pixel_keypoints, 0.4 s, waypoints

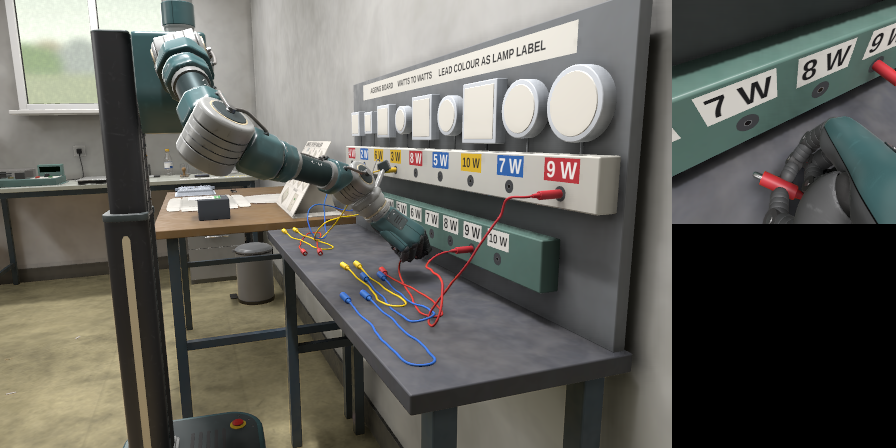R 164 72 1085, 18 72 67, 84 24 -48, 1, tips 20 34 106, 18 56 108, 6 45 63, -10 41 56, -22 42 51. Base. Camera 1085, -3 -98 -18

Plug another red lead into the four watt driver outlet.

R554481555554527560559532563t500507496i501493496m500500500r499502499l500500500 B500500500
